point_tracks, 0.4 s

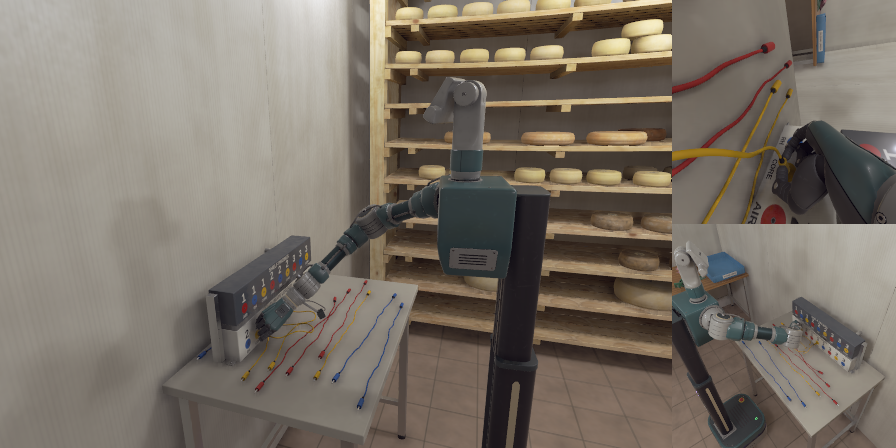R -244 371 1303, -63 66 41, -33 25 -91, 2, tips 18 34 107, 19 57 108, 7 45 63, -10 43 56, -22 42 51. Base. Camera 733, -2 -96 -27
0: (282.2, 314.7, 1.254)
1: (263.0, 333.4, 1.313)
2: (259.7, 336.8, 1.293)
3: (0.018, 0.034, 0.107)
4: (0.019, 0.057, 0.108)
5: (0.007, 0.045, 0.063)
6: (-0.010, 0.043, 0.056)
7: (-0.022, 0.042, 0.051)
base: (0.000, 0.000, 0.000)

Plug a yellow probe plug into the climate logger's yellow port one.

0: (279.0, 313.6, 1.259)
1: (259.9, 332.4, 1.318)
2: (256.8, 335.4, 1.300)
3: (0.023, 0.065, 0.083)
4: (0.026, 0.029, 0.084)
5: (0.007, 0.045, 0.062)
7: (-0.021, 0.042, 0.051)
